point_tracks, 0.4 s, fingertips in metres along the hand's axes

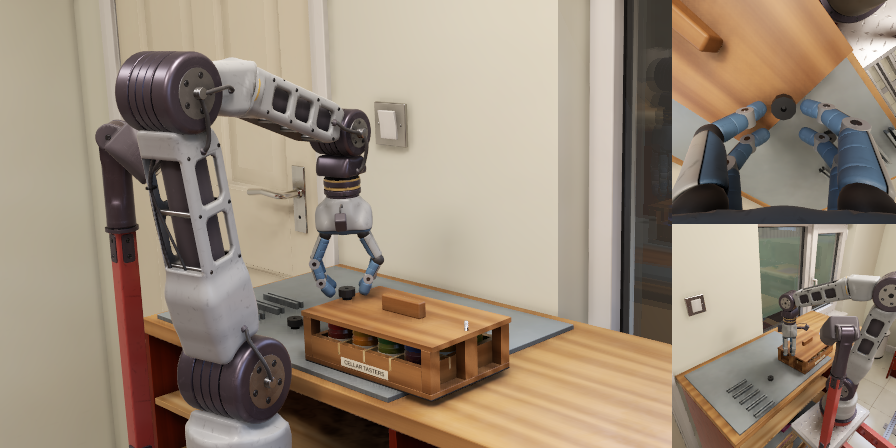R 18 99 1785, 5 97 22, -100 4 4, 37, tips 18 -27 146, 18 26 147, -18 26 146, -18 -26 147. Base. Camera 601, -5 -97 -22
0: (342.6, 211.7, 1.759)
1: (363.6, 282.8, 1.784)
2: (328.7, 284.1, 1.786)
3 thumb: (0.018, -0.027, 0.146)
4 index: (0.018, 0.026, 0.147)
5 middle: (-0.018, 0.026, 0.146)
6 ring: (-0.018, -0.026, 0.147)
base: (0.000, 0.000, 0.000)

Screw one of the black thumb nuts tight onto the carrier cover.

0: (342.6, 211.7, 1.759)
1: (358.0, 283.1, 1.784)
2: (334.5, 283.9, 1.786)
3 thumb: (0.018, -0.015, 0.146)
4 index: (0.018, 0.018, 0.147)
5 middle: (-0.018, 0.014, 0.146)
6 ring: (-0.018, -0.019, 0.147)
